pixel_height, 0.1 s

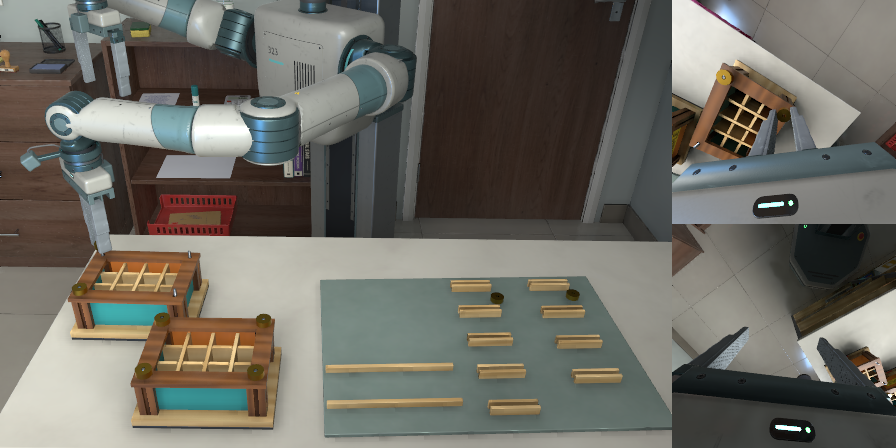R -511 491 1391, 0 100 0, 77 0 -63, 128. L -445 681 1030, 0 100 1, -63 0 77, 25. Base. Camera 801, 1 52 85, 100 -1 0

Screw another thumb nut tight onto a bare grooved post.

R106082310 L100243116500500500475 B500500500
